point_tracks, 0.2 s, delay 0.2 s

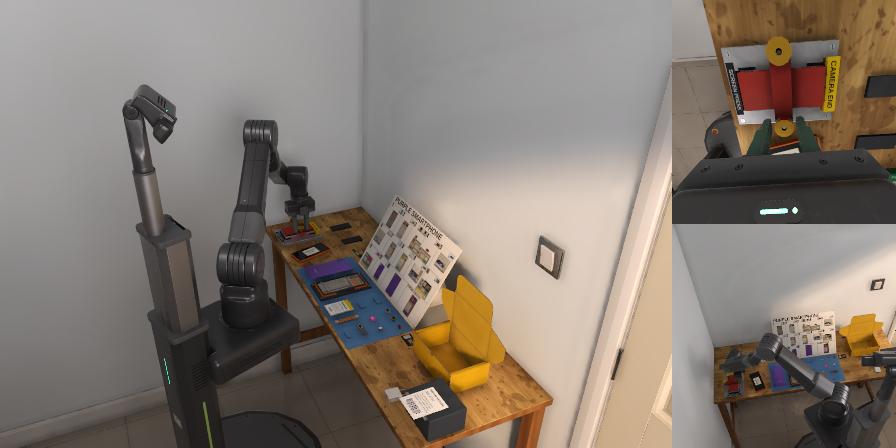R -139 15 2292, 1 87 49, 91 -21 35, 34. Base. Camera 1195, -1 -87 -49
0: (298.6, 199.7, 2.233)
1: (293.6, 228.2, 2.282)
2: (306.4, 225.2, 2.301)
base: (0.000, 0.000, 0.000)

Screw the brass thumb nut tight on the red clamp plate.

0: (298.7, 199.9, 2.233)
1: (298.0, 230.3, 2.269)
2: (302.1, 223.7, 2.315)
